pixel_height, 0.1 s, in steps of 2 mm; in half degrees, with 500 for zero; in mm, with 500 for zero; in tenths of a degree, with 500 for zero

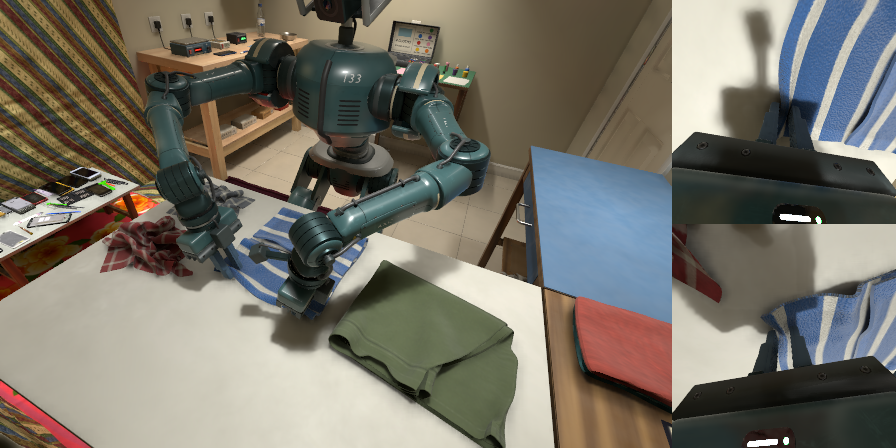R -182 499 459, 29 95 -4, 47 -11 88, 18. L -31 500 372, -11 98 18, 43 -11 89, 15. Base. Camera 1275, 4 62 78, 100 -7 0

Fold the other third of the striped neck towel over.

R233267387504498497498 L301304386504501498498 B500500500
